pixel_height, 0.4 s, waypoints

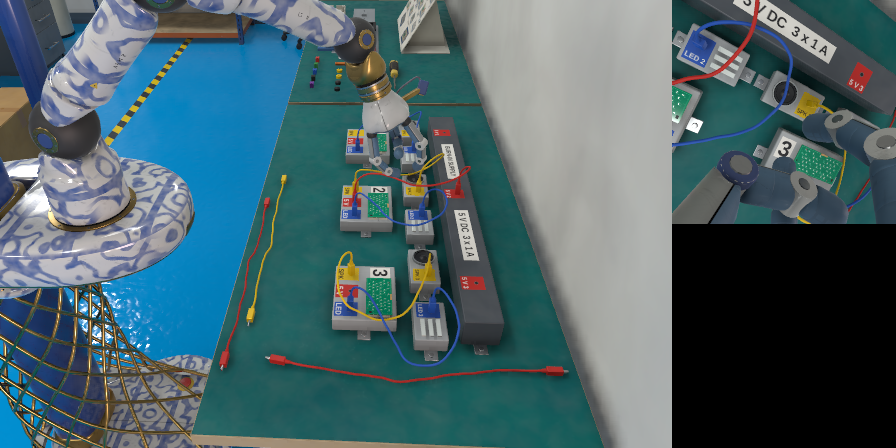R 123 545 901, 39 92 -9, -7 -7 -100, 34, tips 0 29 102, 20 12 146, -20 11 146. Base. Camera 780, -1 61 80, 100 2 0

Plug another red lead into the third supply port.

R408187231528551495500t500500499i500500500m499500500 B500500500
